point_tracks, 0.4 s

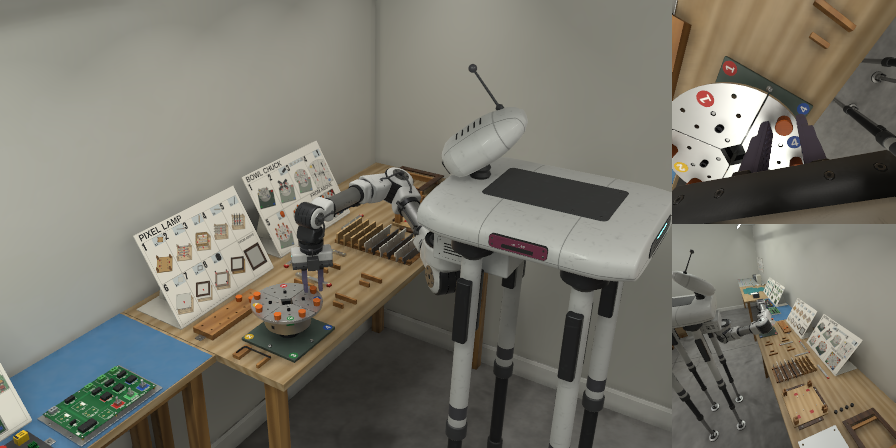R -64 177 2051, 3 89 45, 99 -9 11, 30. Base. Camera 2063, -2 -89 -45
0: (310.4, 248.6, 1.997)
1: (303.3, 286.7, 2.049)
2: (321.0, 284.9, 2.054)
base: (0.000, 0.000, 0.000)

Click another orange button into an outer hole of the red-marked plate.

0: (308.2, 240.1, 1.988)
1: (301.2, 278.7, 2.039)
2: (318.9, 276.9, 2.045)
